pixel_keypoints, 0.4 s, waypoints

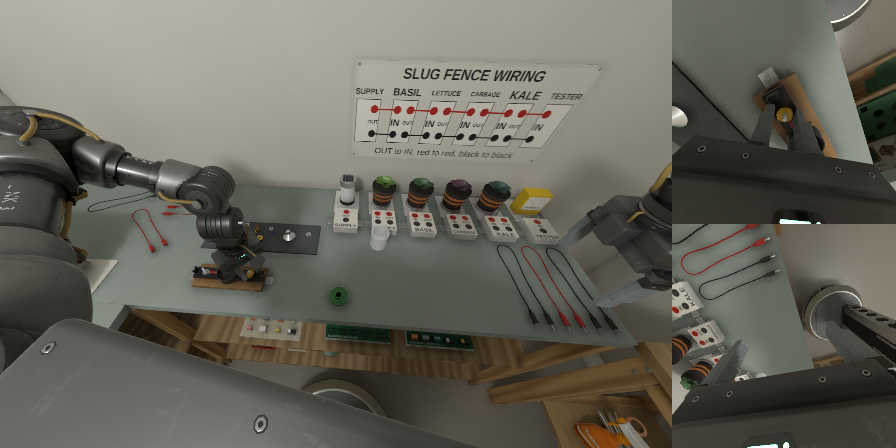R 436 77 391, 0 66 75, -18 74 -65, 110. L -246 136 637, 0 66 75, -74 51 -45, 27. Base. Camera 614, 0 -66 -75

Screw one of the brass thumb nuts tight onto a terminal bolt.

R821495500729521500771618499 L398529486407577482418558494 B500500500
